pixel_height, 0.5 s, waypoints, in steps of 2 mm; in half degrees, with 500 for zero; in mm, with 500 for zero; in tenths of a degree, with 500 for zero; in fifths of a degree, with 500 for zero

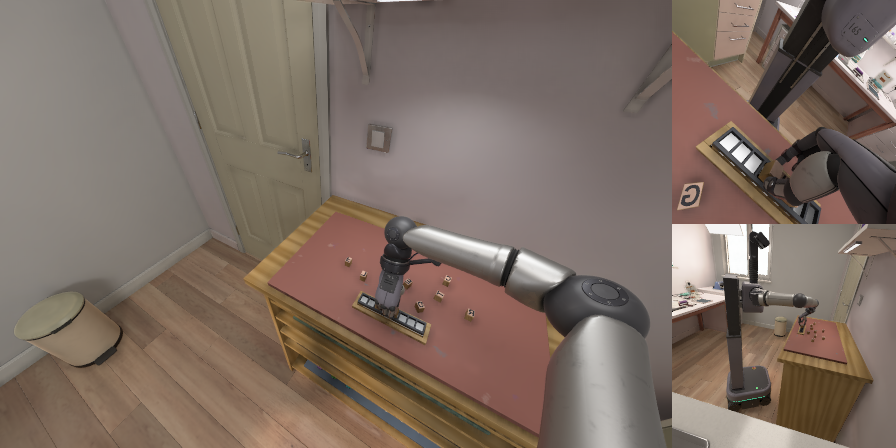R 141 529 304, 23 97 9, -51 20 -84, 8, tips 12 25 105, 13 55 106, 6 37 59, -8 34 52. Base. Head 0 40. Camera 1443, 0 64 76, 100 0 0

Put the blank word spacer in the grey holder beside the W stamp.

R394311455513497512492t500503499i500496499m500500501r500500500 E500500
